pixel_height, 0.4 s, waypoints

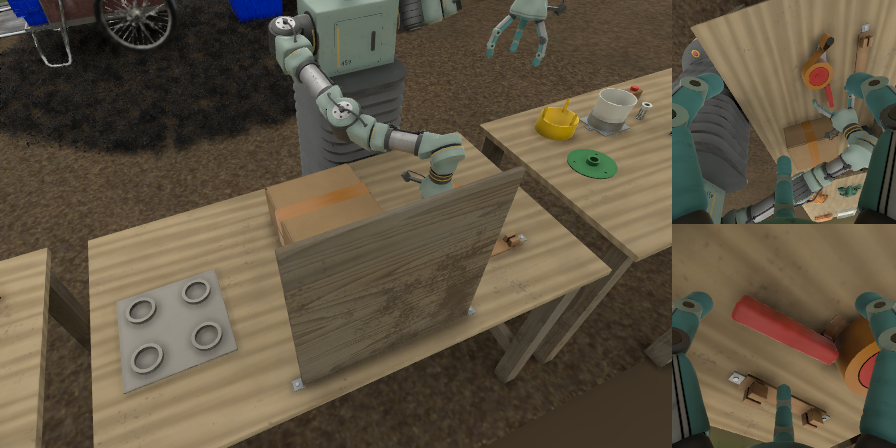R 253 855 819, -1 100 3, 85 -1 53, 138, tips 0 -77 147, 66 39 147, -67 38 147. L 473 517 1106, -13 98 -15, 63 -4 -78, 120, tips 0 69 147, 59 -34 147, -59 -34 147. Base. Camera 921, -2 73 68, 100 2 0

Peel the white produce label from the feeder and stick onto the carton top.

R435188167500500500467t500513500i482490500m518491500 L512052404500500500470t500489500i484510500m517510500 B500500500
